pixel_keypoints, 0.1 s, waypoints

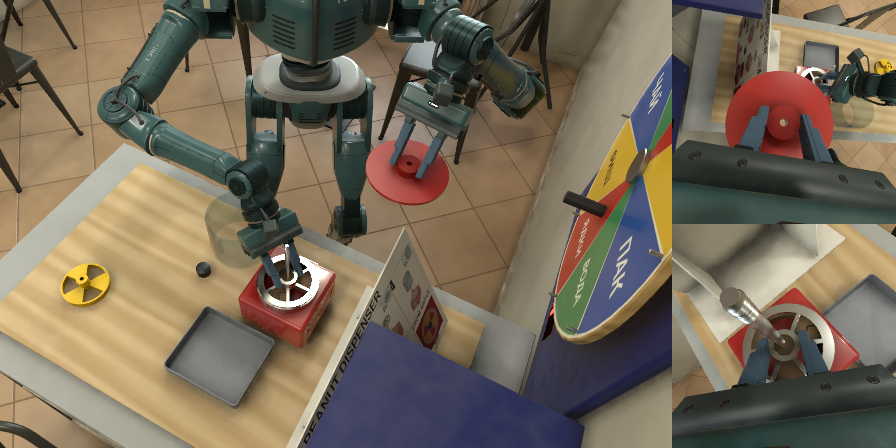R -95 101 1004, 31 88 37, -81 45 -37, 37. L 122 -100 851, -37 84 40, -83 -49 27, 39. Base. Camera 1037, 6 -57 -82

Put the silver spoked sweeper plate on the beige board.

R429484478455561473446569486 L604307500559398498585419501 B500500500
